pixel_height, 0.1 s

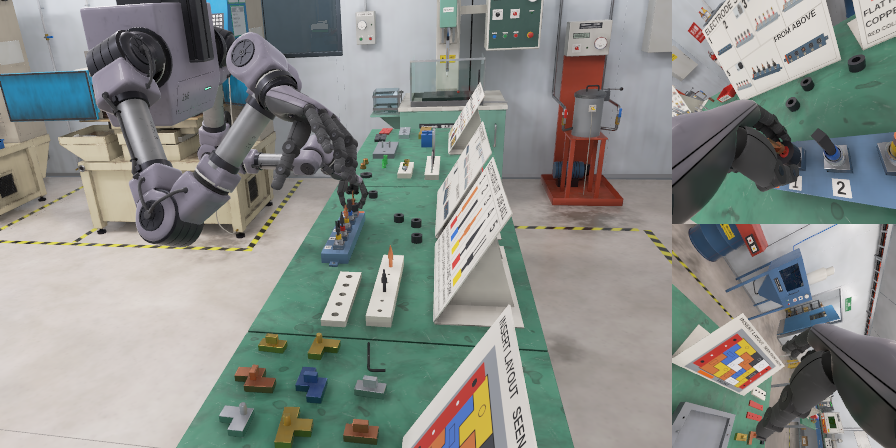R -46 222 727, -9 82 -57, 89 -19 -41, 96, tips 15 -12 123, 26 105 124, 5 106 125, -16 106 122, -40 102 103. L 19 599 1630, 0 100 -1, -95 0 -31, 33, tips 15 -24 124, 23 -71 125, 5 -73 125, -11 -40 65, -27 -38 59. Base. Camera 666, -2 38 93, 100 6 0

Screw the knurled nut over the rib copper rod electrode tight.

R312177443500500500500 L352204067501475500492t499496500i500503500m500505500r500500501l500500501 B500500500
